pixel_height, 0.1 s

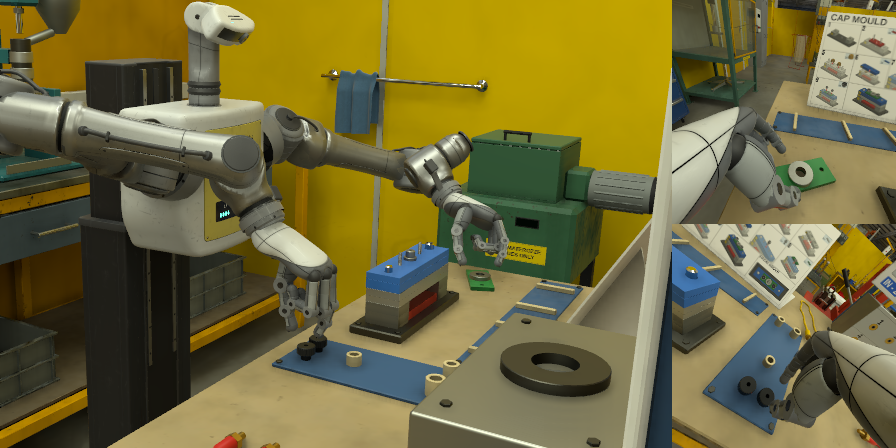R -29 423 1100, 0 100 0, 88 0 -48, 14, tips 15 29 134, 16 72 135, 7 47 80, -11 44 71. L 293 446 1538, -4 77 -64, -100 0 7, 32, tips 13 -17 134, 17 -84 135, 7 -47 80, -11 -43 72. Base. Camera 484, 1 24 97, 100 -3 0

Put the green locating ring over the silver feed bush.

R305323061500500500499t500499500i500500500m500500500r500500500 L480265029500500500501t500500500i500499500m500500501r501500500 B500500500
